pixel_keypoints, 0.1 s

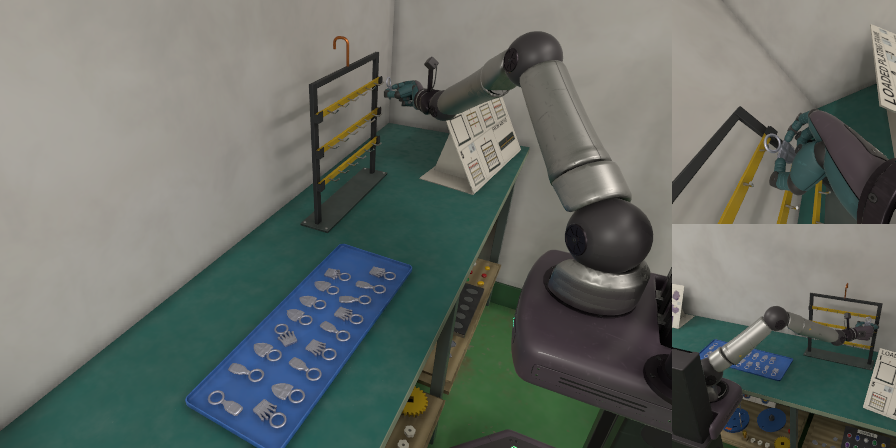R 151 -392 1376, -86 -11 49, 48 -48 74, 17, tips 18 25 107, 18 68 108, 6 45 62, -10 43 56, -22 42 51. Base. Camera 1496, -1 -84 -54

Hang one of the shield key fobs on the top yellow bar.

R582297506542301510545298502t501511496i502490496m500500500r500500500l500500500 B500500500
